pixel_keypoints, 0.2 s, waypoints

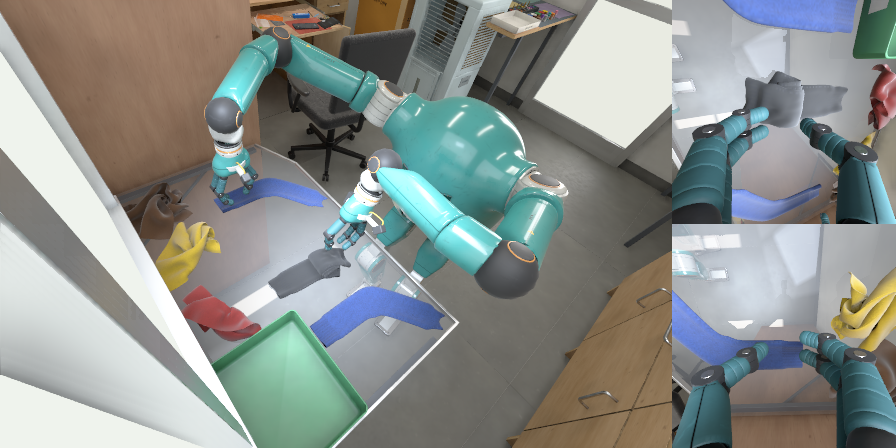R -260 -79 843, -12 61 78, -76 45 -47, 34, tips 0 -26 145, 12 25 147, -12 25 146. L 2 48 798, -42 72 55, -70 13 -71, 34, tips 0 26 145, 12 -25 147, -12 -25 147. Base. Camera 1574, 12 -61 -78

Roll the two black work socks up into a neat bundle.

R395401500411447502391461498t500500500i500500500m500500500 L516476481487533489503526488t500500500i500500500m500500500 B500500500
